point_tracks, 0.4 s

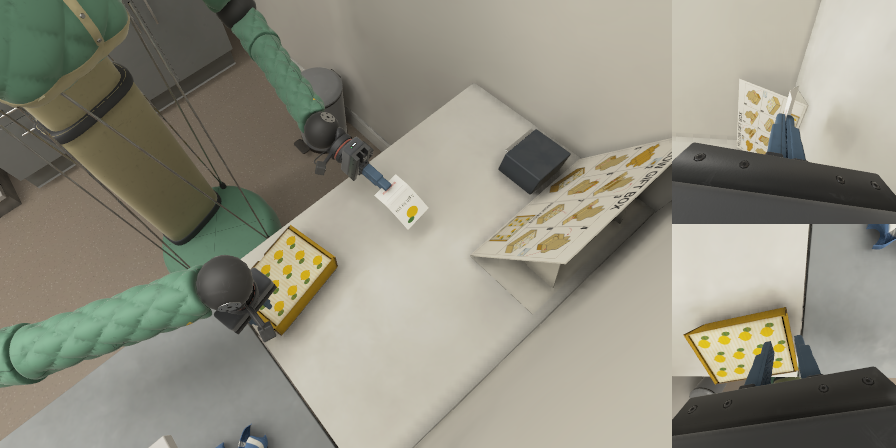R -157 182 825, 9 42 90, -60 75 -29, 30. L 115 -90 939, 72 67 -20, -3 31 95, 0. Base. Camera 967, -10 -42 -90
0: (241.2, 296.2, 0.717)
1: (266.8, 301.4, 0.832)
2: (251.0, 321.0, 0.818)
10: (346.9, 152.3, 0.963)
11: (383.2, 186.3, 0.948)
12: (384.5, 182.9, 0.929)
base: (0.000, 0.000, 0.000)

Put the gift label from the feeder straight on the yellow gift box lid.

0: (241.1, 296.3, 0.717)
1: (266.7, 301.6, 0.832)
2: (250.9, 321.1, 0.818)
10: (309.1, 173.7, 0.948)
11: (346.2, 207.8, 0.934)
12: (346.8, 204.8, 0.915)
